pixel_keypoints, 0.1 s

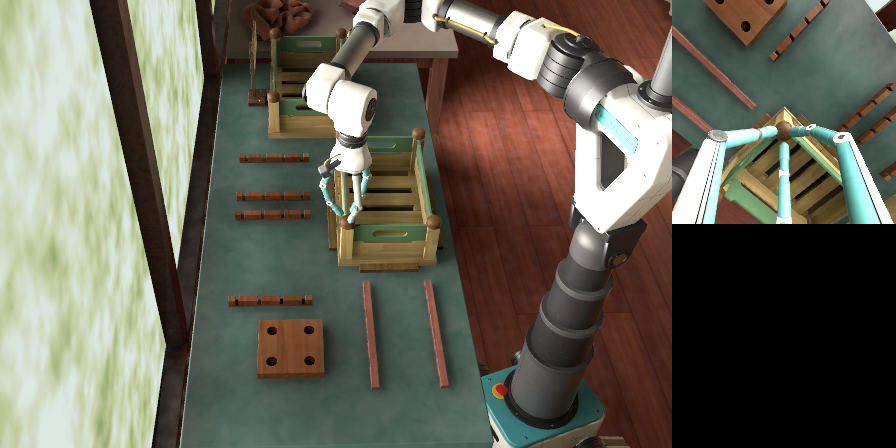R 27 -25 1685, -3 71 71, -30 -68 67, 20, tips 0 -19 199, 13 8 199, -13 8 199. Base. Camera 1328, 2 -71 -71

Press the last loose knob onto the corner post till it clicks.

R513421501513490502508475499t500502501i496497500m504498500 B500500500
